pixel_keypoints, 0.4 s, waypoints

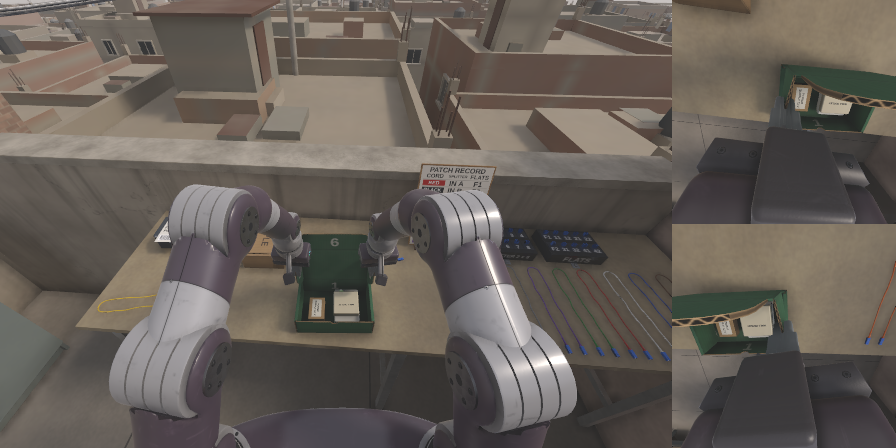R 108 134 804, -2 57 82, 99 -10 9, 2. L -114 135 806, 2 59 81, 99 8 -8, 3. Base. Camera 837, 0 -72 -69

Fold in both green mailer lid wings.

R536537502527567503538569498 L460536503469567504458569499 B500500500
